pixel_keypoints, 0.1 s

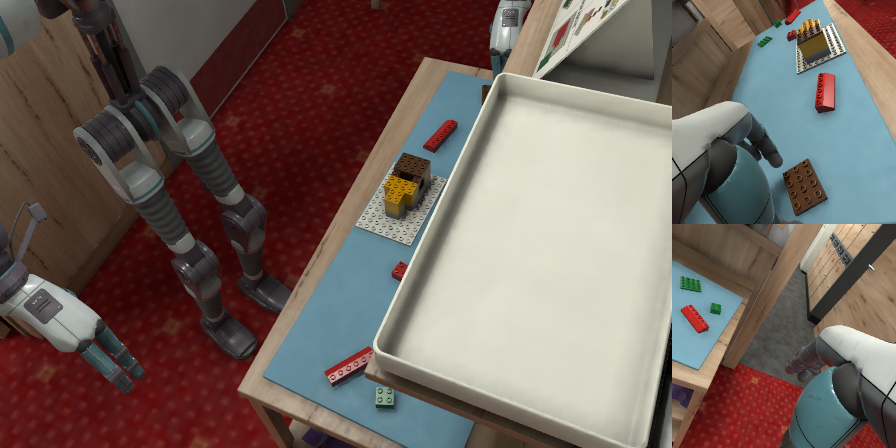R -359 193 967, 13 58 80, 78 44 -44, 119, tips 21 -14 152, 30 130 154, 6 130 155. L 383 -354 1486, 12 59 80, 15 -81 57, 45, tips 22 -13 152, 21 -103 153, 9 -54 93. Base. Camera 1096, -12 -58 -80

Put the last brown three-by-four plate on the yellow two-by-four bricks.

R230631500t500500500i500500500 L660224504657271505655302502t500500500i500500500m500500500 B500500500
